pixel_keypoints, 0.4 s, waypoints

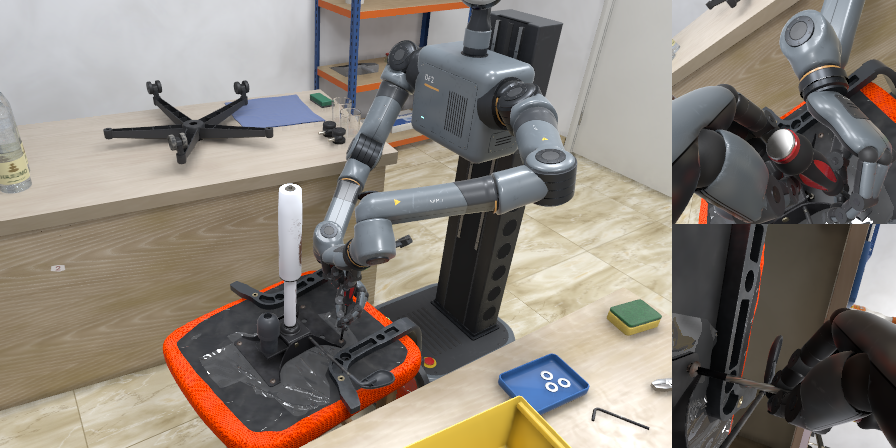R 16 232 1290, -32 85 -41, 93 21 -29, 0, tips 17 44 123, 24 54 126, 6 46 124, -13 54 120. L 17 132 1210, -2 79 61, 62 49 -61, 5, tips 16 -38 121, 25 -63 124, 6 -58 122, -14 -42 56. Camera 1584, 3 -84 -54

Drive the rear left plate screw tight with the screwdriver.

R519577500499643500507647500t501514494i499489496m500497498r500500500 L508525500505591501508583500t502493498i500507499m500503499r500500500
